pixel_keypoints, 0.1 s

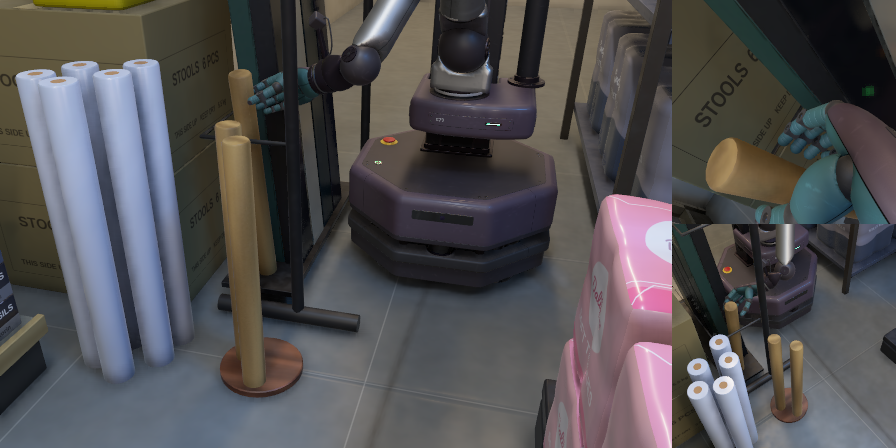R -165 -255 1257, -90 43 0, -15 -31 94, 61, tips 15 9 125, 21 85 126, 4 85 125, -13 86 121, -28 88 110. Camera 873, 0 -88 -47

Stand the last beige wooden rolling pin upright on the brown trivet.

R467271502416315498412305501t500500500i500500500m500500500r500500500l500500500
